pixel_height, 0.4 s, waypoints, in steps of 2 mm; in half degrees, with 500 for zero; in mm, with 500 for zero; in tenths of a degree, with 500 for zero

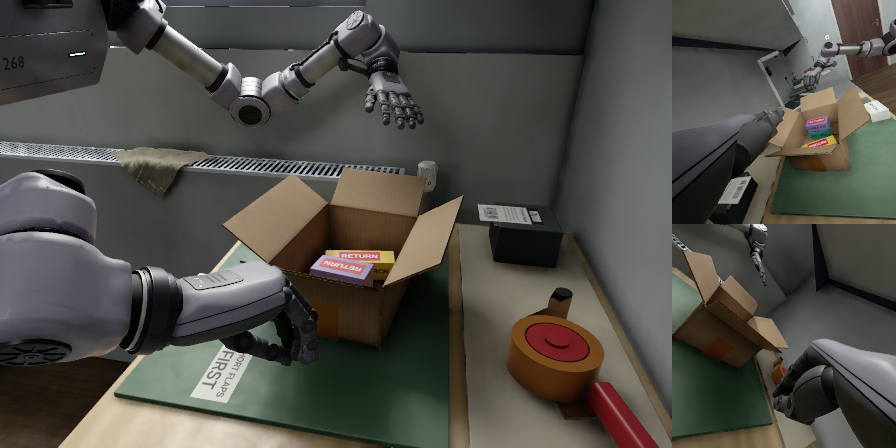R -50 307 354, 46 88 13, 65 -44 62, 0, tips 14 41 124, 21 51 126, 5 50 125, -11 51 122, -29 52 109. L 81 246 917, -12 94 -31, -23 28 93, 28, tips 54 -105 74, 30 -143 97, 5 -153 102, -20 -144 98, -44 -122 85. Base. Camera 1182, 0 44 90, 100 0 0

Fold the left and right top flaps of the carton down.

R286316434529496485500t500504499i500497498m500499500r500500500l500500500 L368169428501490487501t502501500i500500500m500500500r500500500l500500500 B500500500
